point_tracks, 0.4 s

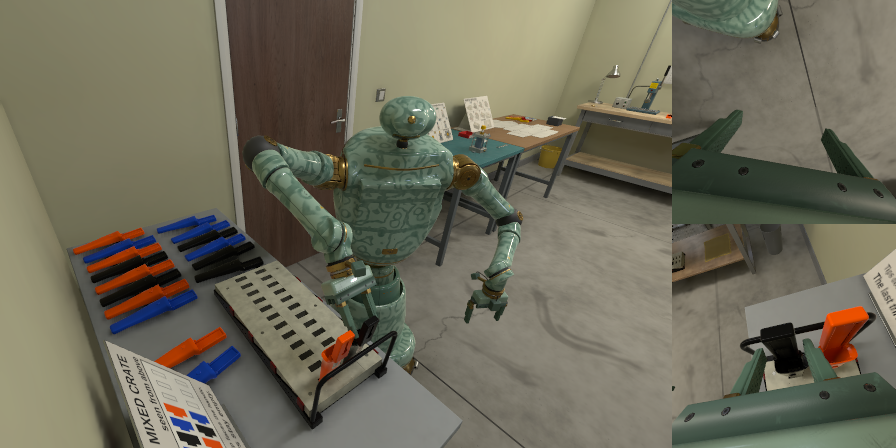R 61 223 743, 34 94 -1, -78 28 -57, 52. L 539 347 1250, -6 87 50, 99 -3 17, 110. Base. Camera 1515, 6 -87 -49
0: (344.2, 273.4, 0.744)
1: (374.5, 317.9, 0.763)
2: (350.5, 332.6, 0.722)
10: (490.3, 292.2, 1.191)
11: (497.1, 315.7, 1.261)
12: (464.8, 318.5, 1.239)
base: (0.000, 0.000, 0.000)

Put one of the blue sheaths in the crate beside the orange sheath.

0: (333.2, 264.0, 0.744)
1: (360.5, 308.6, 0.772)
2: (338.4, 322.7, 0.725)
10: (490.3, 292.0, 1.191)
11: (497.1, 315.6, 1.261)
12: (464.9, 318.4, 1.239)
